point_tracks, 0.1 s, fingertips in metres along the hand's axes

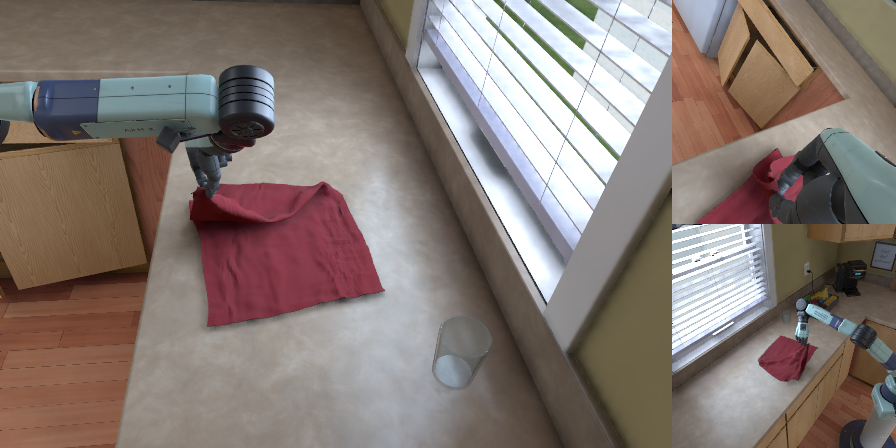R -212 -59 884, -7 75 65, -61 -55 57, 0, tips 16 40 123, 17 54 124, 7 45 63, -10 43 56, -22 42 51. Camera 1614, 7 -76 -65
0: (200.6, 124.5, 0.806)
1: (210.3, 190.6, 0.879)
2: (204.6, 184.5, 0.890)
3 thumb: (0.016, 0.040, 0.123)
4 index: (0.017, 0.054, 0.124)
5 middle: (0.007, 0.045, 0.063)
6 ring: (-0.010, 0.043, 0.056)
7 little: (-0.022, 0.042, 0.051)

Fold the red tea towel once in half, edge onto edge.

0: (202.9, 163.3, 0.796)
1: (213.1, 226.7, 0.870)
2: (206.0, 220.5, 0.880)
3 thumb: (0.017, 0.051, 0.119)
4 index: (0.019, 0.043, 0.120)
6 ring: (-0.010, 0.044, 0.056)
7 little: (-0.021, 0.041, 0.051)
